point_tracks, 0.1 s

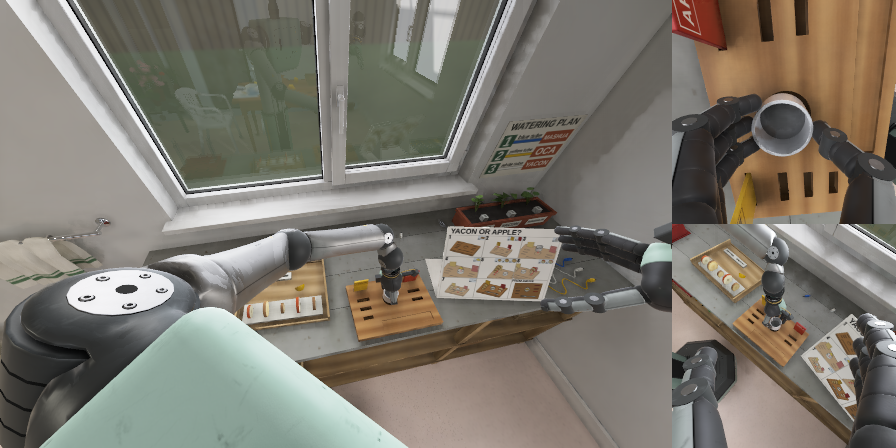R 397 80 393, -51 6 86, 59 -70 40, 126, tips 0 -75 145, 23 74 147, 0 74 147, -23 74 147. L 210 263 858, 18 68 71, 3 71 -70, 52, tips 0 34 145, 23 -29 146, 0 -35 147, -23 -29 146. Base. Head 31 46. Camera 1635, 0 -69 -72
0: (689.1, 279.3, 0.290)
1: (552.9, 303.7, 0.364)
2: (568.8, 238.3, 0.422)
3: (0.000, -0.075, 0.145)
4: (0.023, 0.074, 0.147)
5: (0.000, 0.074, 0.147)
6: (-0.023, 0.074, 0.147)
10: (389.8, 275.4, 0.773)
11: (391.9, 300.6, 0.833)
12: (388.1, 283.2, 0.883)
13: (0.000, 0.034, 0.145)
14: (0.023, -0.029, 0.146)
15: (0.000, -0.035, 0.147)
16: (-0.023, -0.029, 0.146)
base: (0.000, 0.000, 0.000)
head: (0.548, 0.804)

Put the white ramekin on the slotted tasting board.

0: (689.1, 279.1, 0.290)
1: (552.9, 303.7, 0.364)
2: (568.8, 238.3, 0.422)
10: (390.2, 276.9, 0.769)
11: (391.6, 299.9, 0.836)
12: (388.9, 285.8, 0.875)
13: (0.000, 0.029, 0.144)
14: (0.023, -0.030, 0.146)
15: (0.000, -0.027, 0.146)
